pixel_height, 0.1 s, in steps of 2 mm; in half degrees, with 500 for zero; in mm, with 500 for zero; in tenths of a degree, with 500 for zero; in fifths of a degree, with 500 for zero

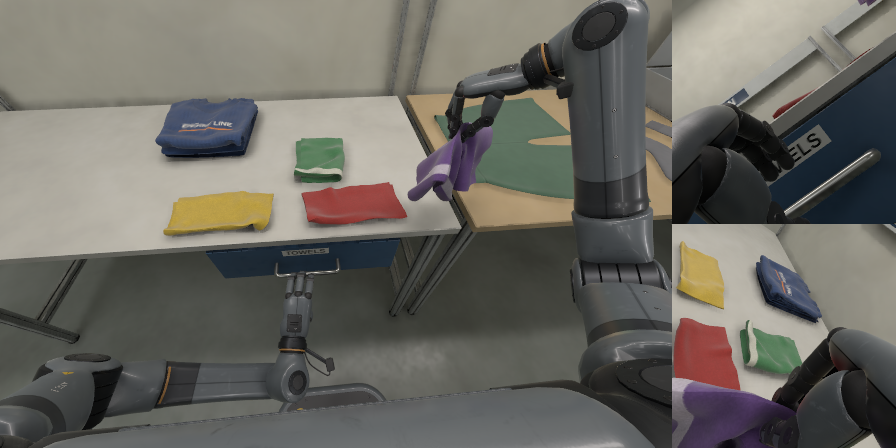R 247 289 465, -9 99 7, -84 -11 53, 1, tips 20 31 123, 24 50 125, 6 48 125, -13 48 121. L -77 641 284, 3 50 87, -2 87 -50, 44, tips 17 -16 123, 26 -77 124, 6 -77 125, -15 -77 121. Base. Head -5 52. Camera 1365, 0 79 61, 100 0 0

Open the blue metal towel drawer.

R456130538500500500499t503539480i498473485m500487492r500500500 L307285362500499500490t501489499i499506500m500503499r500504500 B500500500
